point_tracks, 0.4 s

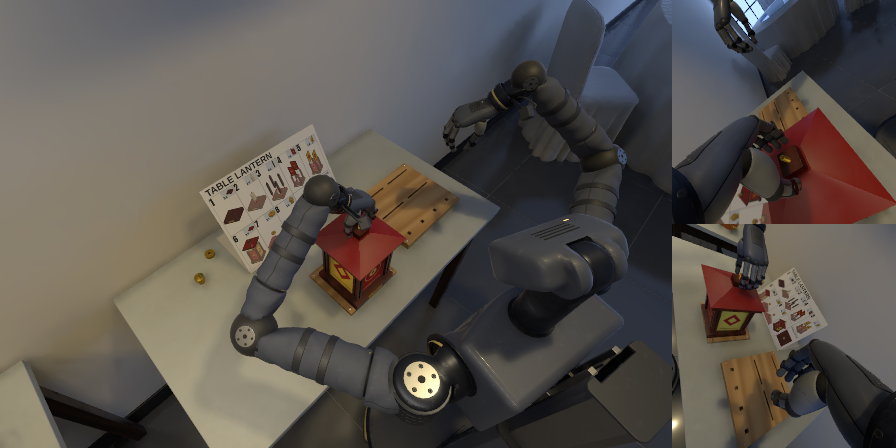R 337 -210 979, 0 61 79, -100 -4 4, 20, tips 15 30 124, 21 64 126, 4 65 125, -12 65 121, -27 67 109. L 59 4 918, 2 61 80, -71 57 -42, 55, tips 15 -12 125, 21 -82 126, 4 -81 126, -12 -82 122, -27 -83 109. Base. Camera 1795, 0 -61 -79
0: (472.6, 107.1, 0.884)
1: (466.8, 145.6, 0.979)
2: (452.0, 145.1, 0.980)
3: (0.015, 0.030, 0.124)
4: (0.021, 0.064, 0.126)
5: (0.004, 0.065, 0.125)
6: (-0.012, 0.065, 0.121)
7: (-0.027, 0.067, 0.109)
10: (360.2, 193.0, 0.823)
11: (348.1, 233.2, 0.903)
12: (368.2, 216.5, 0.934)
13: (0.015, -0.012, 0.125)
14: (0.021, -0.082, 0.126)
15: (0.004, -0.081, 0.126)
16: (-0.012, -0.082, 0.122)
17: (-0.027, -0.083, 0.109)
base: (0.000, 0.000, 0.000)

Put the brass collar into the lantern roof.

0: (472.7, 107.1, 0.884)
1: (466.9, 145.6, 0.979)
2: (452.1, 145.1, 0.980)
10: (361.1, 179.9, 0.789)
11: (348.6, 222.9, 0.869)
12: (369.3, 206.0, 0.900)
13: (0.015, -0.013, 0.125)
15: (0.004, -0.082, 0.126)
